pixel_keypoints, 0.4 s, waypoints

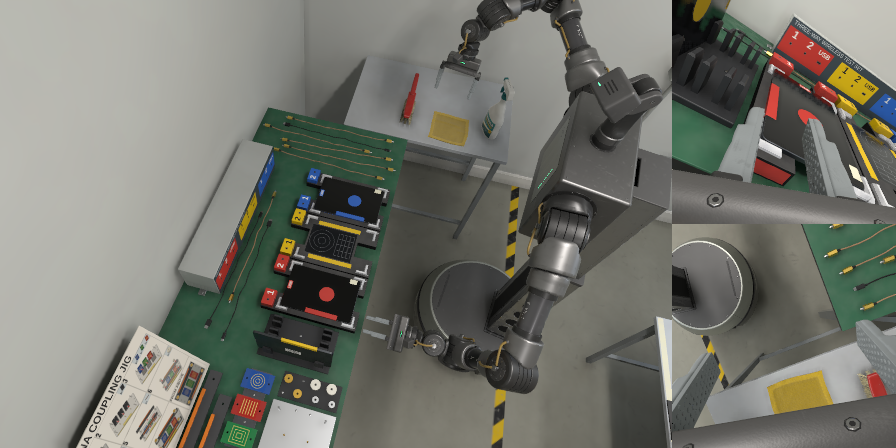R 419 -480 1603, -18 74 64, -91 -38 18, 110. L 103 322 1431, -96 -23 18, 26 -95 18, 32. Base. Camera 1475, 5 -51 -86

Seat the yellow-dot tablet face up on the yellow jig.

R628250500 L559713452522686457518711446 B500500500
